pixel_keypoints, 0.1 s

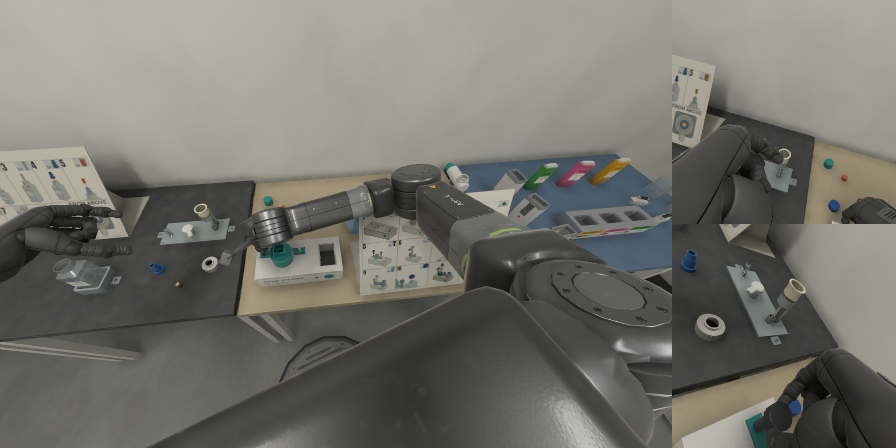R -219 63 646, -4 57 82, -71 -59 38, 11, tips 14 29 124, 15 65 125, 7 45 62, -10 43 56, -22 42 51. L -379 12 387, 56 6 82, 61 65 -46, 54, tips 16 0 125, 15 -93 126, 6 -44 74, -10 -40 66, -22 -39 59. Base. Head -23 54. Camera 692, 0 -58 -81

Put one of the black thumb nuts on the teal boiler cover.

R411497498425536502423527500t502517495i503480494m500500500r500500500l501499501 L155504499285533496278488502t500500500i500500500m500500500r500500499l500500500 B500500500 E500500
